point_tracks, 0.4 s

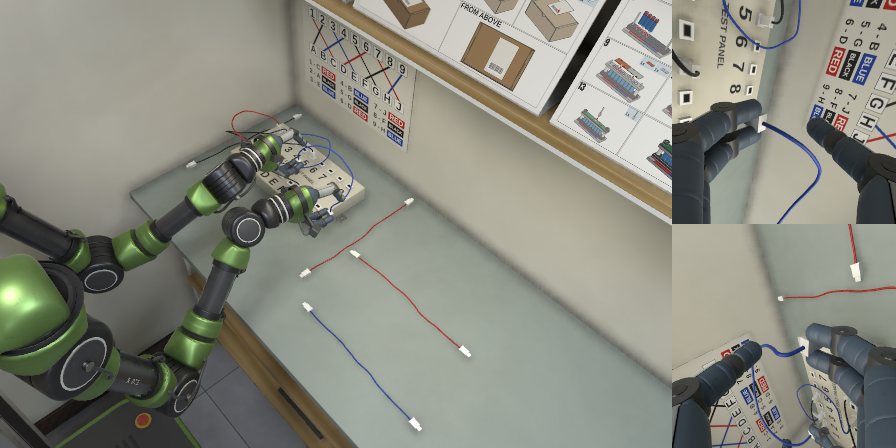R -8 -39 1370, 62 2 78, -57 70 43, 35, tips 0 -27 145, 12 26 146, -12 25 147. L -93 -175 1504, 59 -8 80, 31 -90 -32, 36, tips 0 27 146, 12 -26 147, -12 -26 147. Base. Camera 1218, 0 -65 -76
0: (295.6, 203.1, 1.276)
1: (338.5, 196.9, 1.358)
2: (324.7, 214.3, 1.382)
3: (0.000, -0.027, 0.145)
4: (0.012, 0.026, 0.146)
5: (-0.012, 0.025, 0.147)
10: (264.3, 151.9, 1.408)
11: (300.8, 141.8, 1.495)
12: (294.3, 163.0, 1.513)
13: (0.000, 0.027, 0.146)
14: (0.012, -0.026, 0.147)
15: (-0.012, -0.026, 0.147)
base: (0.000, 0.000, 0.000)

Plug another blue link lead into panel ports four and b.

0: (300.4, 196.4, 1.283)
1: (338.9, 192.1, 1.373)
2: (326.3, 211.5, 1.389)
3: (0.000, -0.027, 0.146)
4: (0.012, 0.026, 0.147)
5: (-0.012, 0.026, 0.146)
10: (272.1, 151.2, 1.413)
11: (307.8, 145.9, 1.504)
12: (298.5, 165.9, 1.521)
13: (0.000, 0.028, 0.145)
14: (0.012, -0.028, 0.147)
15: (-0.012, -0.024, 0.146)
